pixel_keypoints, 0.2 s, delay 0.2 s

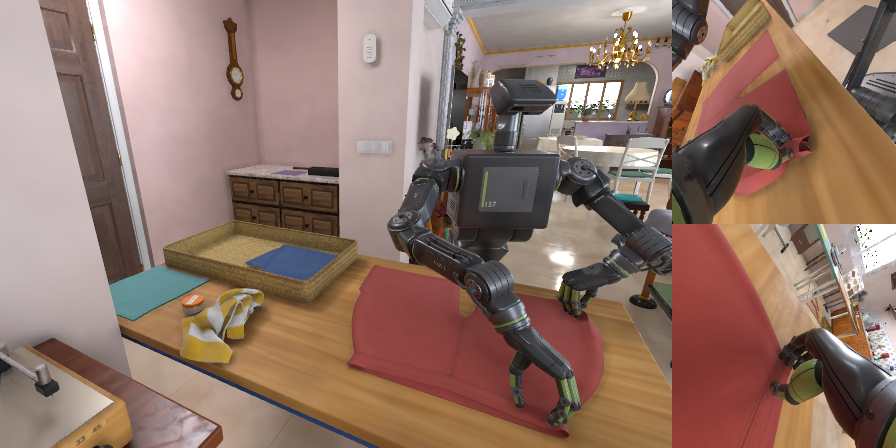R 346 314 571, -15 99 3, 85 14 -51, 34, tips 15 22 124, 21 74 126, 4 69 125, -12 68 122, -28 73 110. L 616 217 859, 1 95 31, 93 11 -36, 1, tips 14 -37 125, 22 -52 126, 3 -54 126, -13 -48 122, -28 -49 109. Base. Camera 1295, -1 -95 -31

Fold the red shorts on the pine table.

R705670508679762504707778515t500506500i500493500m500493500r500492500l500493500 L745561500738624502732623499t505466483i497518491m501510495r500501500l500499500 B500500500
